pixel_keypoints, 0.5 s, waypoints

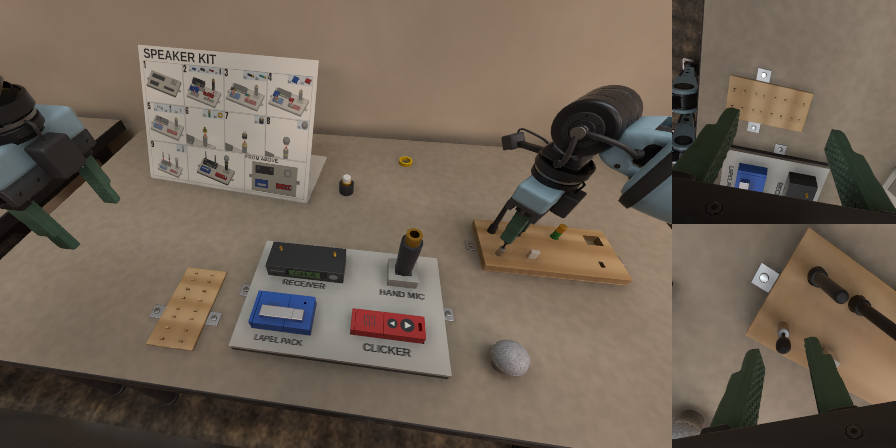R 319 11 509, 0 66 75, 79 -46 40, 33. L -319 -11 368, 0 66 75, 13 -74 66, 69. Base. Camera 481, 0 -66 -75

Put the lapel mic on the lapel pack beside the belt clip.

R699462577 L173362498275452499227527500 B500500500
